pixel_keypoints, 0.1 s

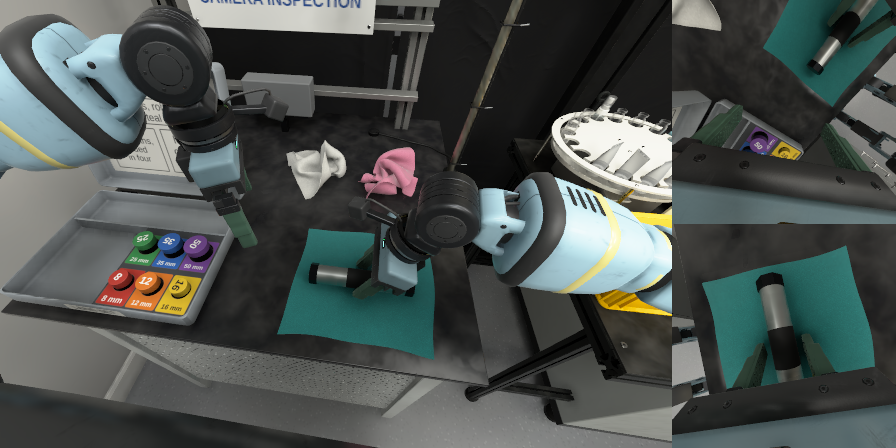R 47 94 487, -42 53 73, 15 -76 64, 50. L -137 -22 420, 9 65 75, 26 71 -65, 110. Base. Head 8 50. Camera 458, 0 -64 -77

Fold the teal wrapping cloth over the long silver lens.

R566529500 L383372487415527497413435492 B500500500
